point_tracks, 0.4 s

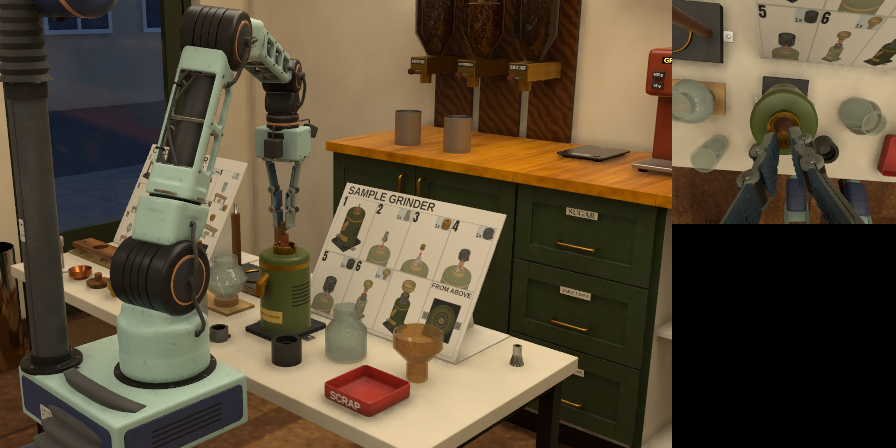R -104 -13 1647, 0 97 26, 91 10 -39, 15. Base. Camera 656, 0 -97 -26
0: (282.2, 157.3, 1.616)
1: (275.5, 215.5, 1.654)
2: (290.9, 217.2, 1.640)
base: (0.000, 0.000, 0.000)

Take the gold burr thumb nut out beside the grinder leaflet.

0: (293.0, 147.4, 1.599)
1: (288.0, 206.3, 1.638)
2: (299.6, 208.2, 1.623)
